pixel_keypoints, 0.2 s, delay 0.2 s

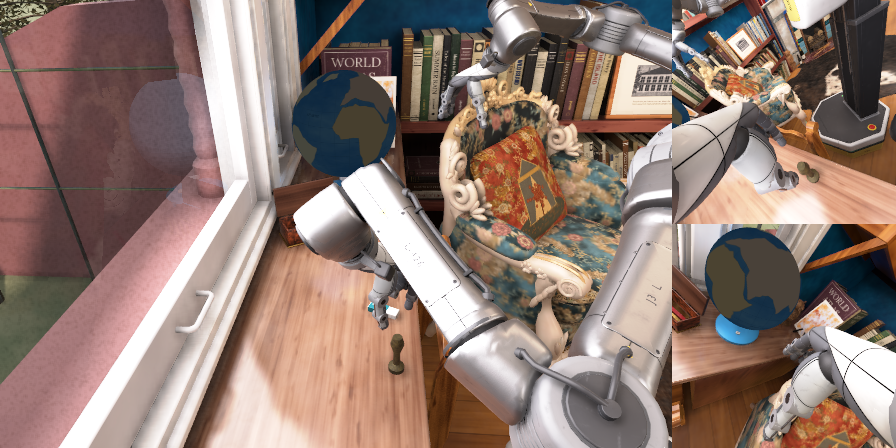R 314 -263 1135, 4 86 51, -59 -39 71, 104, tips 9 -10 133, 25 112 135, 7 113 135, -11 113 131. L 99 141 737, 9 88 46, -70 39 -60, 28, tips 13 -20 135, 16 -82 136, 7 -47 80, -11 -44 71. Camera 1436, -4 -86 -51

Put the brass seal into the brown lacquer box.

R629267500644350500606333500 L558556512551662507572637510t500500500m500500500r500500500
